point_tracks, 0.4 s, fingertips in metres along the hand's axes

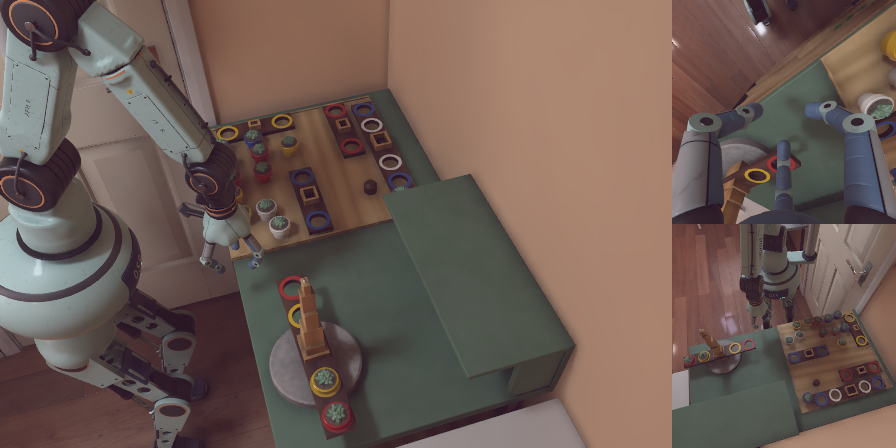R -203 69 1286, 5 65 75, 77 -50 39, 55, tips 0 -35 146, 31 18 147, -31 18 146. Base. Camera 1130, -4 -65 -76
0: (224.2, 218.2, 1.195)
1: (219.3, 267.1, 1.271)
2: (250.1, 247.6, 1.301)
3 thumb: (0.000, -0.035, 0.146)
4 index: (0.031, 0.018, 0.147)
5 middle: (-0.031, 0.018, 0.146)
base: (0.000, 0.000, 0.000)

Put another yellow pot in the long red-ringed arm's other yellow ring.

0: (226.1, 185.2, 1.270)
1: (219.4, 230.4, 1.351)
2: (252.1, 217.7, 1.371)
3 thumb: (0.000, -0.036, 0.146)
5 middle: (-0.031, 0.017, 0.147)
